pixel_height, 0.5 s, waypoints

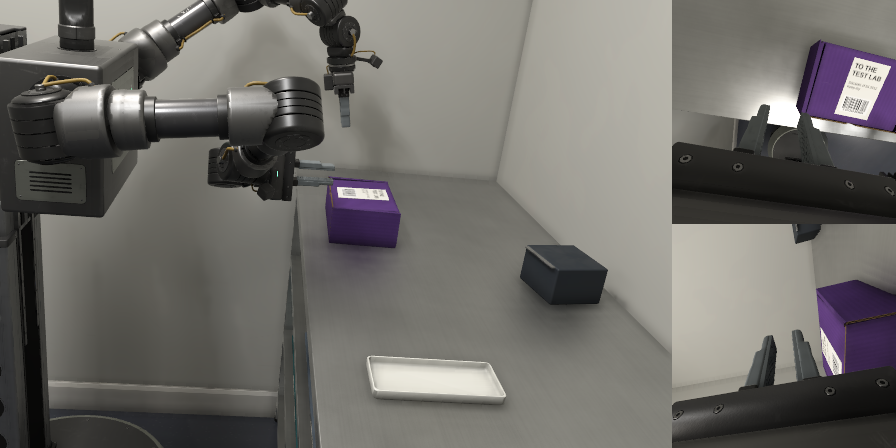R 26 390 1339, 99 0 16, 0 100 0, 20. L 59 331 1616, 18 98 0, 3 0 -100, 34. Base. Camera 543, 4 35 94, 99 -11 0

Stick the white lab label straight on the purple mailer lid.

done
